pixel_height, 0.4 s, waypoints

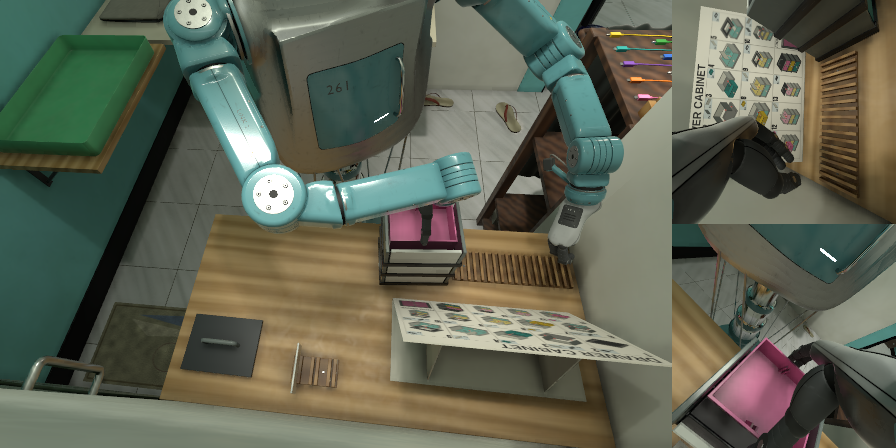R 147 674 380, -1 97 -25, 4 25 97, 96, tips 17 -22 118, 21 115 119, 4 115 120. L 468 726 322, 50 86 -11, 57 -24 78, 17, tips 15 -31 125, 21 -62 126, 4 -62 125. Base. Camera 878, -5 88 48, 100 6 0

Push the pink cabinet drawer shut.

R421224204500500500500t500499500i500500500m500501500 L567246152500500500501t500500500i500500499m500500500 B500500500
